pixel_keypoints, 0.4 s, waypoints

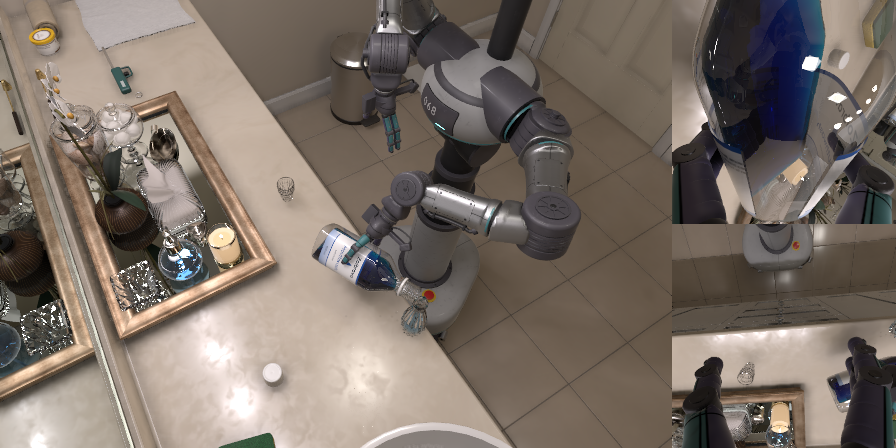R 84 -180 922, 0 56 83, 51 72 -48, 83, tips 0 -50 96, 8 49 97, -8 49 97. L 37 60 909, -56 71 43, -49 14 -86, 62, tips 0 37 96, 8 -36 97, -8 -36 97. Camera 918, 0 -55 -83

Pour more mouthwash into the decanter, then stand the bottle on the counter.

R548284500 L558477497510550504527539491t500475497i500521498m500521498
